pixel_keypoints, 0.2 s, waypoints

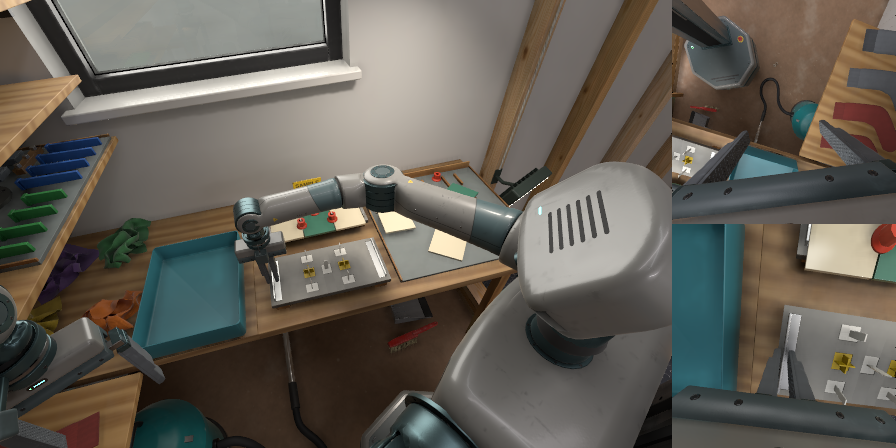R -193 162 938, 7 70 71, 97 -21 11, 14. L -340 275 467, 6 71 70, -76 49 -43, 128. Base. Camera 817, -6 -71 -70

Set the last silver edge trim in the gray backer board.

R427540500430580500441576501 L219727500
